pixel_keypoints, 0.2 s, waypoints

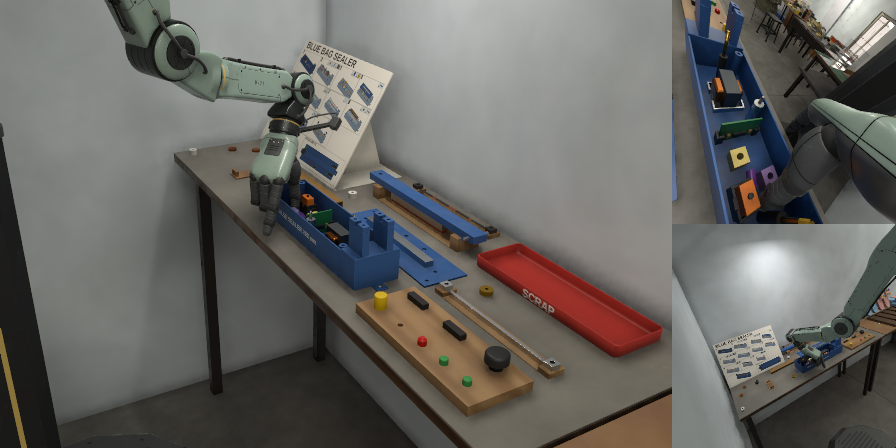R -113 -19 1502, 0 90 44, -36 41 -84, 80, tips 21 -11 148, 19 123 149, 8 52 89, -14 48 80. Base. Camera 671, 2 -90 -43

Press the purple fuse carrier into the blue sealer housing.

R443407505455474505433503501t496494498i500502499m500500499r500500500 B500500500
